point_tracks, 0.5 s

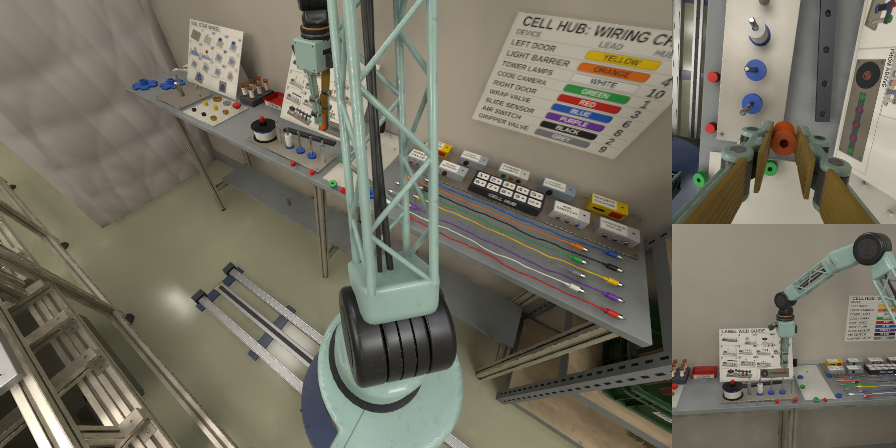R -51 -388 905, 2 63 78, 58 -64 51, 27. Base. Camera 612, 0 -63 -77
0: (318.5, 79.3, 0.812)
1: (316.9, 117.9, 0.893)
2: (324.7, 112.4, 0.917)
base: (0.000, 0.000, 0.000)

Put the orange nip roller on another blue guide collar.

0: (291.6, 78.2, 0.806)
1: (292.8, 116.6, 0.889)
2: (299.5, 112.3, 0.908)
